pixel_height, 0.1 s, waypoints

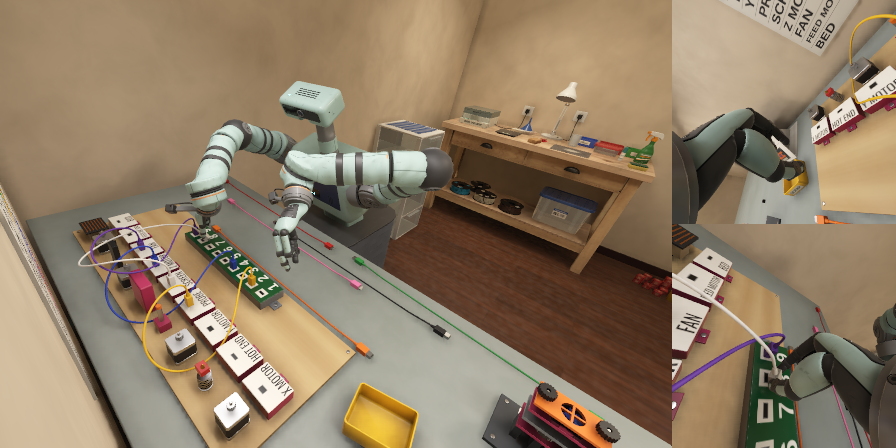R -318 503 723, -9 100 -3, -29 0 96, 4, tips 13 27 104, 13 50 105, 6 37 56. L -45 386 482, 25 90 -35, 29 28 92, 18, tips 13 -18 104, 13 -60 106, 6 -37 62. Base. Camera 565, 6 51 86, 99 -12 0

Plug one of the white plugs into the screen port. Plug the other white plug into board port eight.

R202231063500500500496t501515495i502486495m500500500 L291261179501500500501t500501500i499500500m500500499 B501500500
